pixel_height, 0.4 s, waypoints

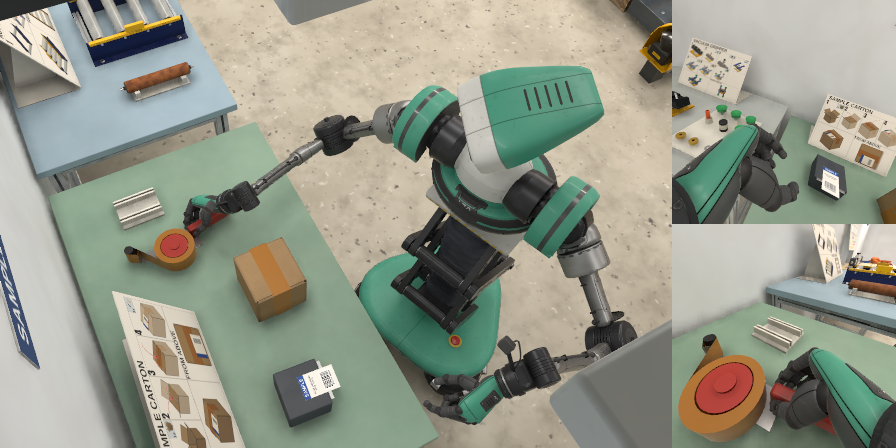R -330 1544 905, -40 84 -38, -70 -1 71, 16, tips 16 28 125, 23 60 126, 4 59 126, -12 57 121, -28 59 109. L 263 1285 372, -68 64 35, 47 1 88, 23, tips 15 -21 124, 15 -73 125, 7 -43 74, -9 -41 66, -21 -39 60. Base. Camera 1577, 4 86 51, 100 -5 0

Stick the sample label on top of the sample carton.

R192227031500500498501t500499500i500501500m500501500r500502500l500501500 L433392292t500500500i500500500m500500500r500500500l499500499 B500500500
